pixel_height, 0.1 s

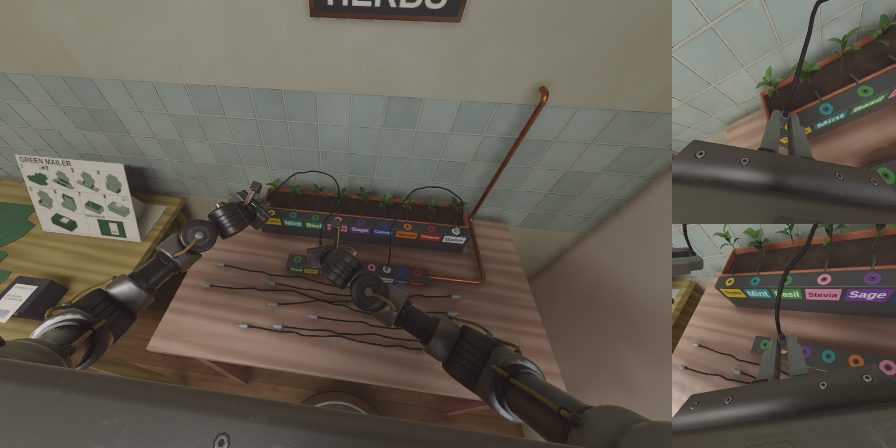R -43 651 431, -27 67 69, 96 10 27, 11. L -228 612 578, 17 56 81, 71 50 -49, 11. Base. Camera 803, 0 78 63, 100 0 0

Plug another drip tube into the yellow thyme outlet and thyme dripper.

R314248123514484502489 L265201174495506472489 B500500500
